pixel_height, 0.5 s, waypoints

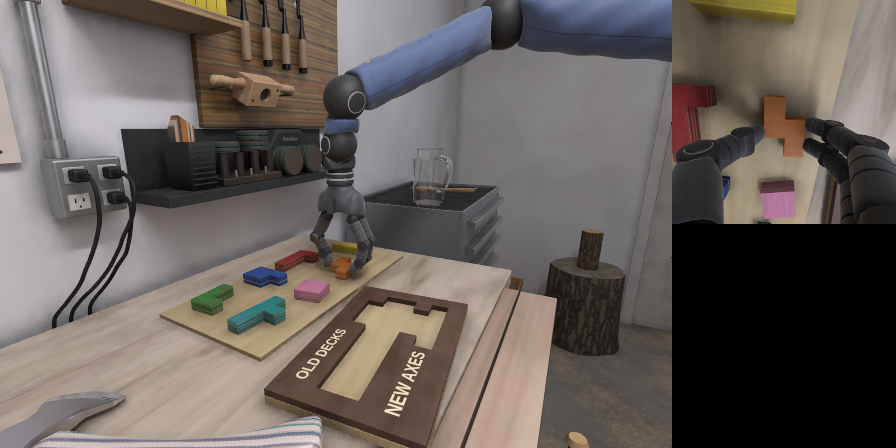R 9 287 794, 1 100 0, 87 -1 -49, 50, tips 0 -36 176, 15 36 178, -15 36 178. Camera 329, 0 24 97, 100 2 0

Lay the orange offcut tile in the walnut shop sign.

R351251079500546500485t500514496i500488498m500488498
